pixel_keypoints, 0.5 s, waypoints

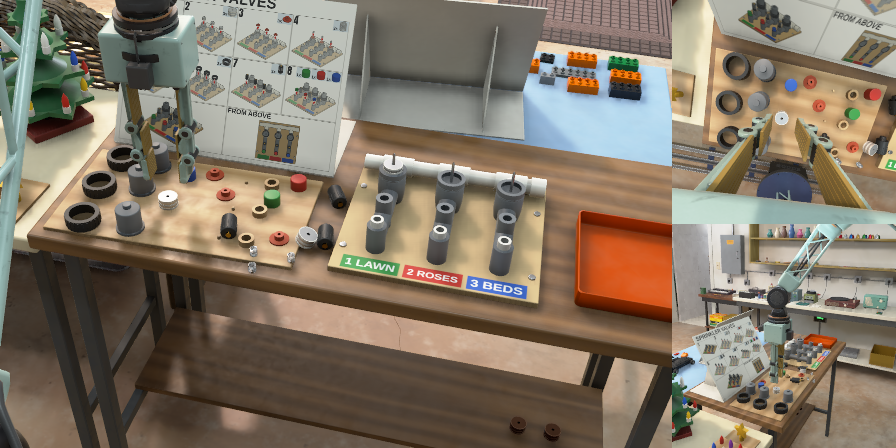R -269 -96 1325, -1 77 64, 99 10 -10, 46. Base. Camera 1662, 3 -77 -63

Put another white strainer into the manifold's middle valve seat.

R323351524311442522351448523 B500500500
